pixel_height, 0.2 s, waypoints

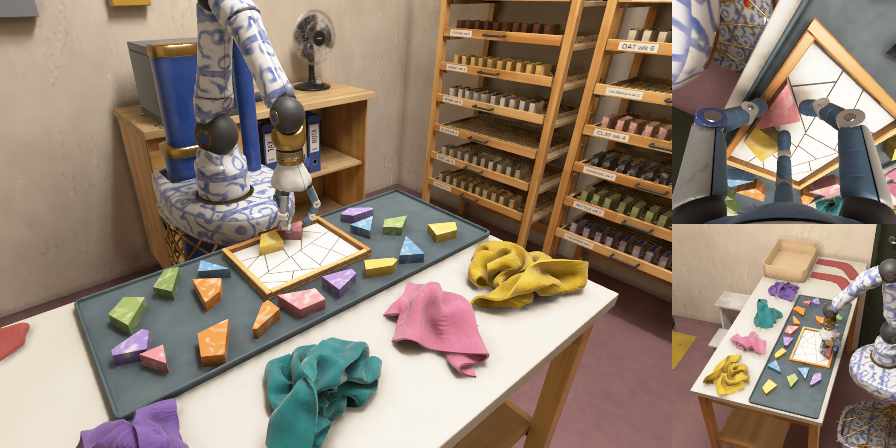R -103 477 895, 0 100 0, 69 0 -73, 42, tips 0 -30 146, 24 14 146, -25 15 146. Base. Camera 531, 0 48 88, 100 1 0

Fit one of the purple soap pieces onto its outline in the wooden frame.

R296214068500509500522t500490500i511506500m490505500 B500500500
